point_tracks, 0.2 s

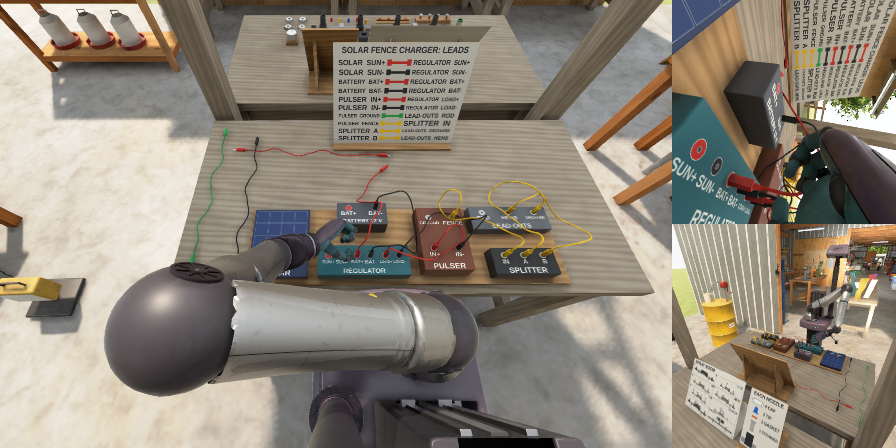R 48 58 733, 79 42 45, 21 -87 44, 12, tips 17 28 106, 18 66 108, 6 43 74, -10 40 66, -21 39 60. Base. Head 0 62. Camera 1642, 0 -47 -88
0: (315.8, 226.4, 0.680)
1: (352.2, 250.6, 0.726)
2: (354.4, 239.7, 0.740)
3: (0.017, 0.028, 0.106)
4: (0.018, 0.066, 0.108)
5: (0.006, 0.043, 0.074)
6: (-0.010, 0.040, 0.066)
7: (-0.021, 0.039, 0.060)
base: (0.000, 0.000, 0.000)
head: (-0.001, 1.081)

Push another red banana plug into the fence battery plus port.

0: (323.0, 198.4, 0.646)
1: (355.7, 231.5, 0.693)
2: (359.9, 220.8, 0.707)
3: (0.017, 0.027, 0.106)
4: (0.017, 0.066, 0.108)
5: (0.006, 0.044, 0.075)
6: (-0.010, 0.041, 0.067)
